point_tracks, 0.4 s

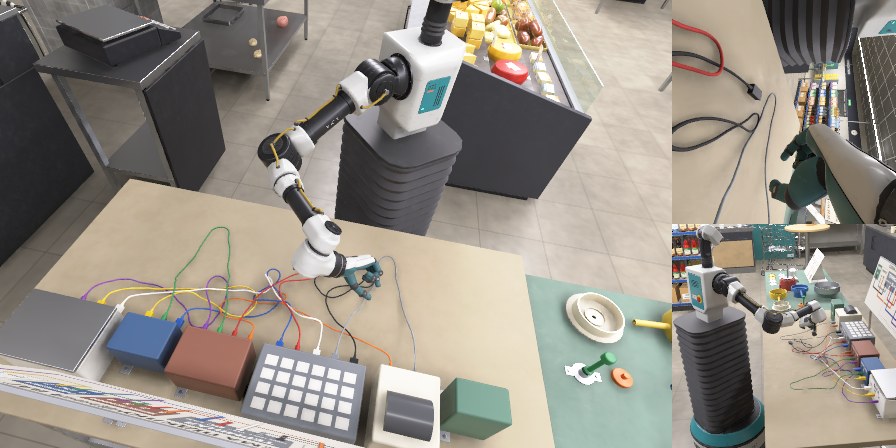R 96 172 961, 54 79 29, 56 -60 58, 18, tips 16 24 124, 15 71 126, 7 43 74, -10 40 67, -21 39 60. Base. Camera 910, 7 -65 -75
0: (347.0, 253.6, 0.926)
1: (367.5, 293.2, 0.950)
2: (374.7, 283.1, 0.972)
3: (0.016, 0.024, 0.124)
4: (0.015, 0.071, 0.126)
5: (0.007, 0.043, 0.074)
6: (-0.010, 0.040, 0.067)
7: (-0.021, 0.039, 0.060)
base: (0.000, 0.000, 0.000)

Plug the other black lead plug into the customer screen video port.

0: (332.2, 240.9, 0.957)
1: (358.2, 272.8, 0.998)
2: (361.3, 261.9, 1.022)
3: (0.015, 0.023, 0.125)
4: (0.015, 0.070, 0.126)
5: (0.007, 0.044, 0.074)
6: (-0.010, 0.040, 0.066)
